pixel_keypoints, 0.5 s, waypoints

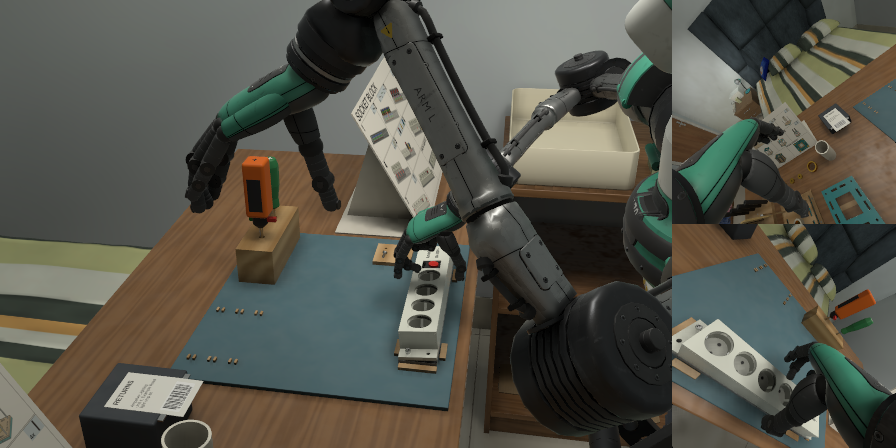R 159 82 1346, 11 80 59, -98 -3 22, 72, tips 17 -2 124, 19 101 125, 5 70 119, -10 40 66, -21 39 59. L -63 -27 747, 3 89 46, 98 7 -19, 96, tips 15 12 123, 21 -106 124, 4 -106 125, -13 -107 122, -28 -104 102. Base. Camera 775, -3 -89 -45

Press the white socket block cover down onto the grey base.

R589486500626573498558570502t498494501i505500501m501532506r500500500l500500499 L423269500 B500500500
